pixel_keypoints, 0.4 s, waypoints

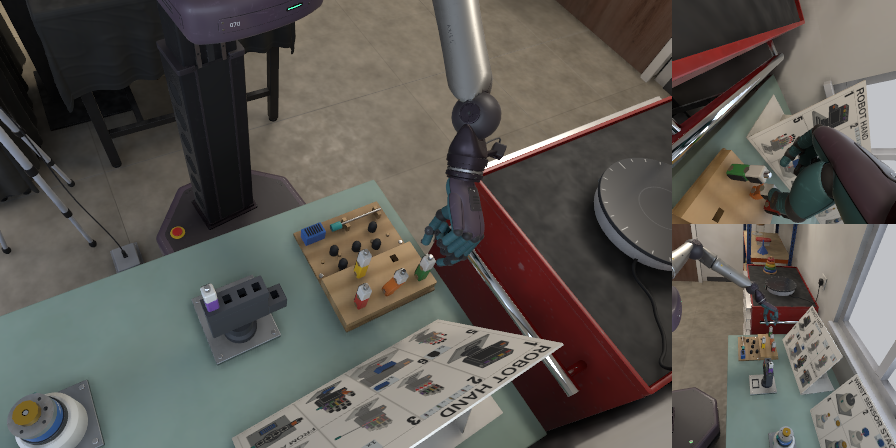R 175 46 835, -54 63 55, 46 77 -43, 18, tips 15 24 124, 15 70 125, 7 44 74, -10 40 66, -21 39 59. Base. Camera 839, 11 -53 -84

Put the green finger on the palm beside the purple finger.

R641487527588534528600563526t500500500i500500500m500500500r500500500l500500500
